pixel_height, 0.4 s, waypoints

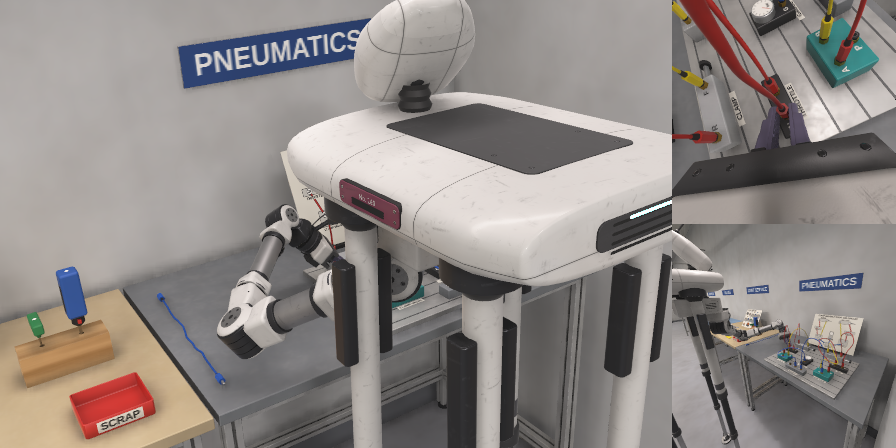R -22 824 1654, 67 71 20, 28 1 -96, 14. Base. Camera 892, -2 39 92, 100 6 0

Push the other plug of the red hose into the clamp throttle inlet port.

R347271056499500501486
